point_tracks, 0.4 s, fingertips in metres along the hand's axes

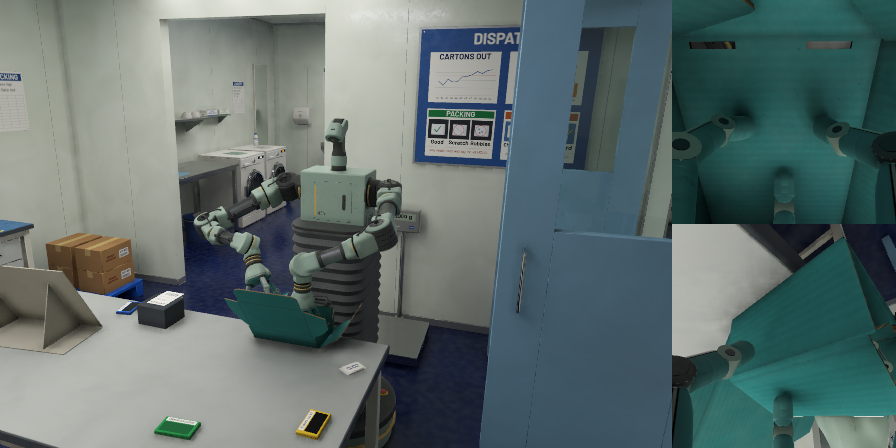R -245 283 1745, 33 88 -36, 93 -36 -2, 96, tips 0 -36 147, 84 47 139, -31 17 146. L -113 366 1708, -1 97 26, 21 26 -94, 55, tips 0 35 146, 31 -18 147, -31 -18 147. Base. Camera 1619, 1 -97 -26
0: (256.0, 272.6, 1.787)
1: (249.9, 309.6, 1.746)
2: (280.6, 297.9, 1.743)
3 thumb: (0.000, -0.036, 0.147)
4 index: (0.084, 0.047, 0.139)
5 middle: (-0.031, 0.017, 0.146)
10: (301.7, 297.4, 1.677)
11: (303.6, 335.0, 1.672)
12: (300.3, 324.9, 1.744)
13 thumb: (0.000, 0.035, 0.146)
14 index: (0.031, -0.018, 0.147)
15 middle: (-0.031, -0.018, 0.147)
base: (0.000, 0.000, 0.000)

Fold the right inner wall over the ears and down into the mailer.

0: (257.6, 273.6, 1.773)
1: (253.6, 310.4, 1.740)
2: (279.9, 301.2, 1.737)
4 index: (0.069, 0.044, 0.146)
5 middle: (-0.031, 0.018, 0.147)
10: (301.9, 299.4, 1.680)
11: (303.9, 337.3, 1.673)
12: (300.4, 326.5, 1.749)
13 thumb: (0.000, 0.036, 0.146)
14 index: (0.030, -0.022, 0.148)
15 middle: (-0.036, -0.021, 0.148)
